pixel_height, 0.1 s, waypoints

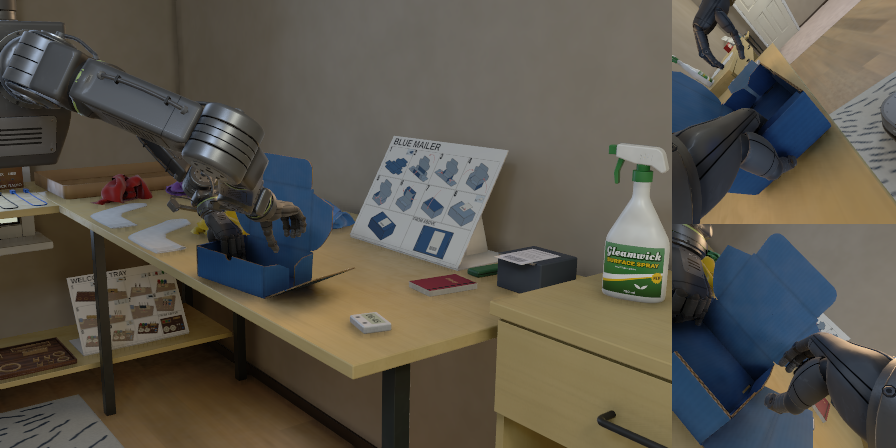R -110 360 1507, 17 92 34, 44 -38 81, 40, tips 13 13 104, 18 65 105, 3 65 105, -10 66 102, -23 68 92. L -259 455 1676, 0 100 0, -68 0 73, 3, tips 13 -32 103, 17 -48 105, 4 -47 104, -10 -47 101, -23 -73 92. Base. Camera 478, 0 21 98, 100 0 0

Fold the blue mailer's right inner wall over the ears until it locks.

R282238120500501499501t500500500i500500500m500499500r500500500l500500500 L221263022500500499497t501474488i500519490m500508496r501503500l500500500 B500500500
